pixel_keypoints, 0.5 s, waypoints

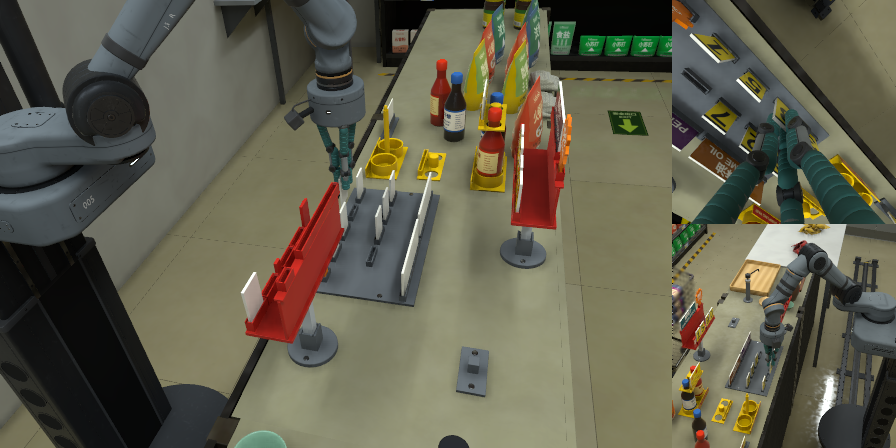R 16 -86 1033, 9 79 60, -96 -10 27, 8. Base. Camera 649, -9 -80 -60

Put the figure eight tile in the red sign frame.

R439342319456441334444439332 B500500500
